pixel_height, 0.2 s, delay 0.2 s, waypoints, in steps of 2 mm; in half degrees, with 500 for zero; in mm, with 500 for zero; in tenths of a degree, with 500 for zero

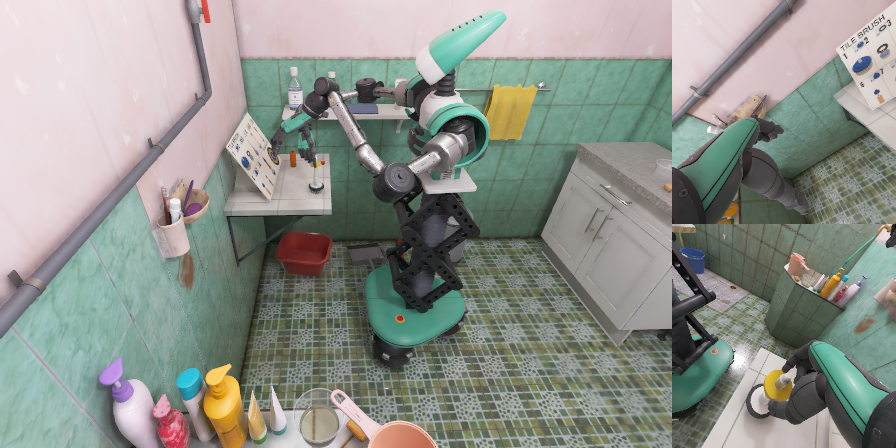R -88 688 1404, 22 98 0, 2 0 -100, 29, tips 15 16 124, 15 76 125, 6 44 69, -10 41 61, -21 40 56. L -128 465 1034, 0 100 0, 100 0 2, 96, tips 15 12 123, 21 -106 124, 4 -106 125, -13 -107 122, -28 -104 102. Base. Camera 1660, 0 59 81, 100 -1 0

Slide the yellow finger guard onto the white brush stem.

R314167471501500489486t500504500i501496499m500500500r500500500l500500500 L294149598500500500500 B500500500
